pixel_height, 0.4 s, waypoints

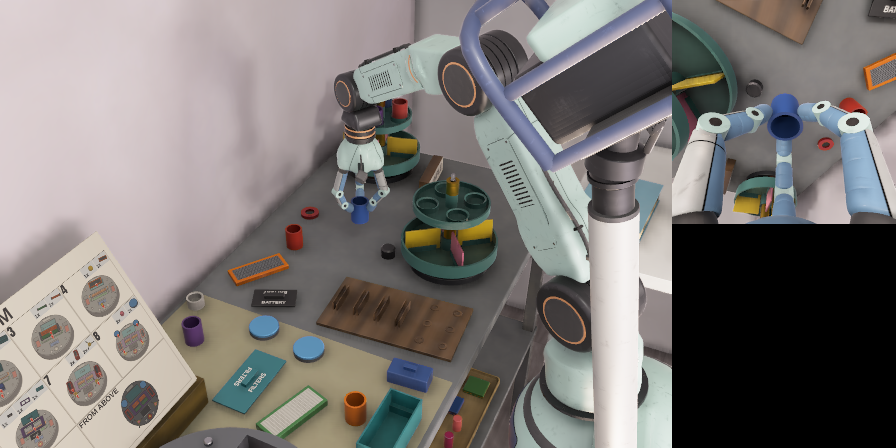R 21 877 1308, -1 100 0, -87 -1 50, 31, tips 0 -22 146, 21 12 146, -21 13 146. Base. Camera 1025, -2 58 81, 100 3 0

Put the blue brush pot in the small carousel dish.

R401172204500500499485t500509497i489494496m510494496
